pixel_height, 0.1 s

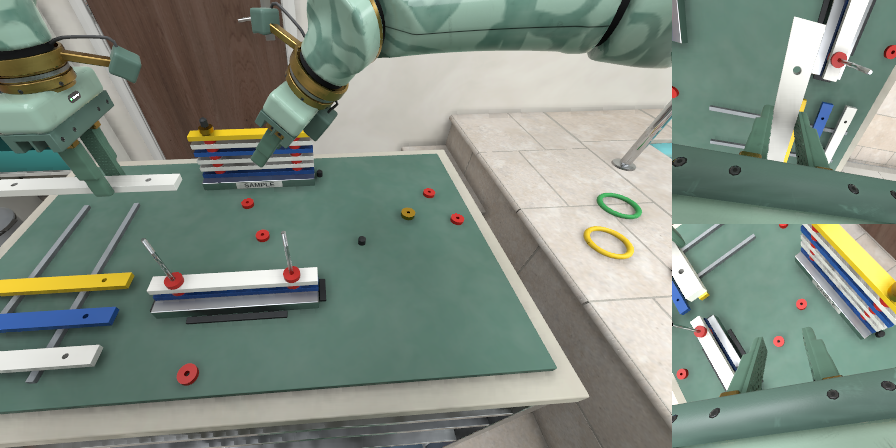R -98 231 374, -56 80 22, 35 -1 94, 41. L -302 235 305, 0 100 -2, 6 -2 -100, 24. Base. Head -4 46. Camera 425, 0 73 69, 100 0 0

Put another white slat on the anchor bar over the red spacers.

R265153159502506505500 L133186195499500499490 B500500500
